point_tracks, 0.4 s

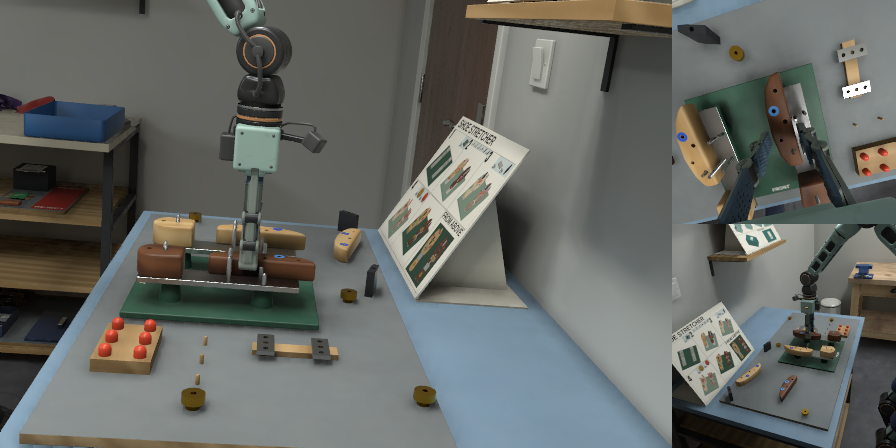R -125 36 1130, -10 96 25, 7 26 -96, 46. Base. Camera 1229, 10 -96 -25
0: (254.8, 166.2, 1.100)
1: (249.2, 241.4, 1.162)
2: (247.6, 254.6, 1.098)
base: (0.000, 0.000, 0.000)

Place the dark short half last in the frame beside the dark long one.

0: (256.9, 144.0, 1.092)
1: (250.9, 220.9, 1.154)
2: (249.5, 232.9, 1.091)
